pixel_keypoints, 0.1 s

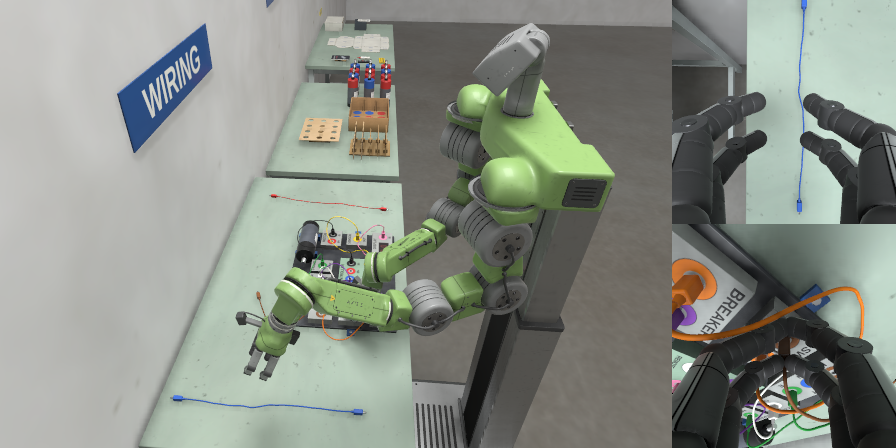R 62 269 1435, -20 62 76, -76 39 -52, 0, tips 18 -1 145, 18 7 146, -18 8 146, -18 -8 147. L -175 312 1067, -41 72 57, 9 -59 80, 30, tips 18 23 147, 18 -23 147, -18 -23 147, -18 23 146. Base. Camera 1925, 0 -81 -59

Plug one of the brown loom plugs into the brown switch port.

R529604510523632509518637509t500536469i500449451m500449451r500551450 L439657501424689503419720498i500500500m500500500r500500500 B500500500
